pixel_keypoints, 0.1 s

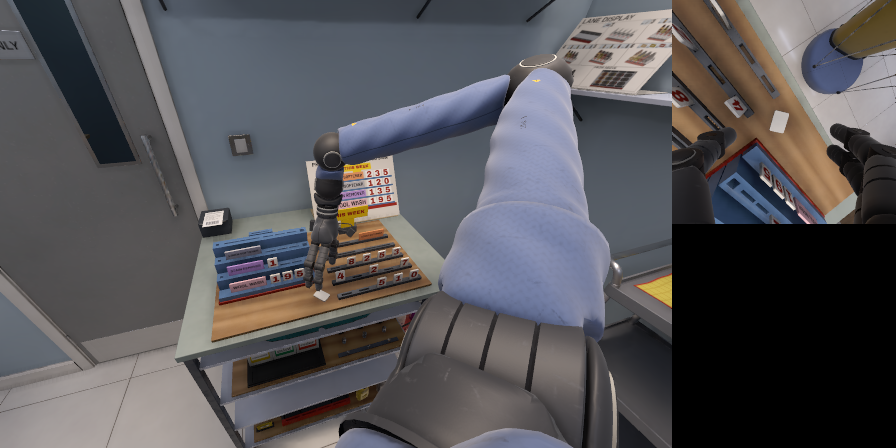R -37 140 781, -7 92 37, -34 33 -88, 122, tips 0 -74 177, 15 70 179, -15 70 178. Base. Head -51 33. Camera 1516, 0 -83 -56

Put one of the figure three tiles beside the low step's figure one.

R487515499490552496482586506t500506500i500489500m500489500 B500500500
